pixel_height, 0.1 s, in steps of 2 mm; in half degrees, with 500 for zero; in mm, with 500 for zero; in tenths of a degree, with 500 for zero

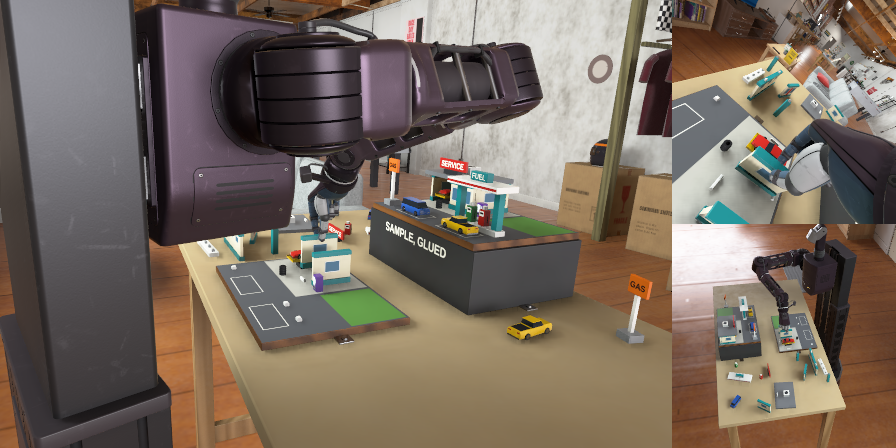R -23 246 888, 0 100 0, -41 0 91, 2, tips 13 29 104, 14 49 105, 5 38 53, -9 35 47, -18 35 43. Base. Camera 1187, 1 25 97, 100 -3 0

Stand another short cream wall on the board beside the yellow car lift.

R318235469502501499498t501511497i502489496m500500500r500500500l501500500
